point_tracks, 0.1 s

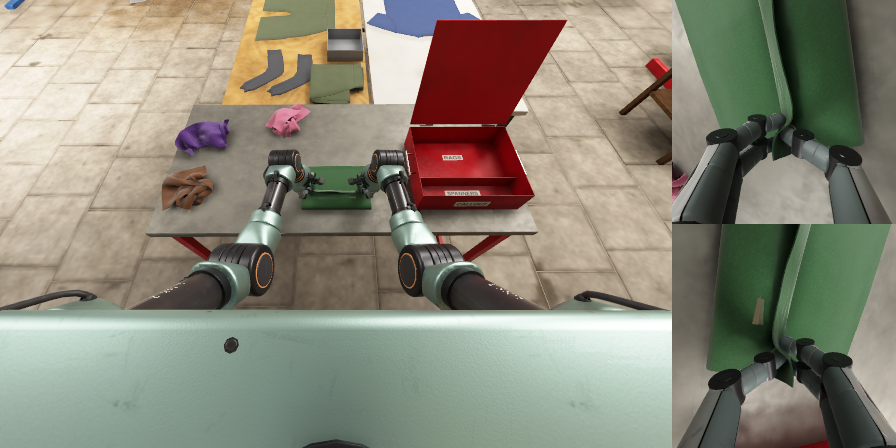R 97 -128 888, -17 14 97, -28 -96 9, 0, tips 0 -5 145, 12 3 147, -12 2 147. L -95 -128 888, 17 15 97, -28 96 -9, 0, tips 0 4 143, 12 -6 145, -12 -5 145. Base. Head 0 63. Camera 1637, 0 -45 -89
0: (372.6, 176.2, 0.771)
1: (362.8, 189.9, 0.887)
2: (361.2, 184.6, 0.889)
3: (0.000, -0.005, 0.145)
4: (0.012, 0.003, 0.147)
5: (-0.012, 0.002, 0.147)
10: (297.8, 176.2, 0.771)
11: (307.6, 189.9, 0.887)
12: (309.2, 184.6, 0.889)
13: (0.000, 0.004, 0.143)
14: (0.012, -0.006, 0.145)
15: (-0.012, -0.005, 0.145)
base: (0.000, 0.000, 0.000)
head: (0.001, 1.101)

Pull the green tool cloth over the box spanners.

0: (372.1, 176.3, 0.771)
1: (362.3, 190.0, 0.887)
2: (360.7, 184.7, 0.889)
3: (0.000, 0.019, 0.129)
4: (0.012, -0.019, 0.135)
5: (-0.012, -0.017, 0.135)
10: (298.0, 176.1, 0.771)
11: (307.8, 189.8, 0.887)
12: (309.4, 184.6, 0.889)
13: (0.000, -0.014, 0.132)
14: (0.012, 0.009, 0.137)
15: (-0.012, 0.008, 0.138)
head: (-0.001, 1.100)
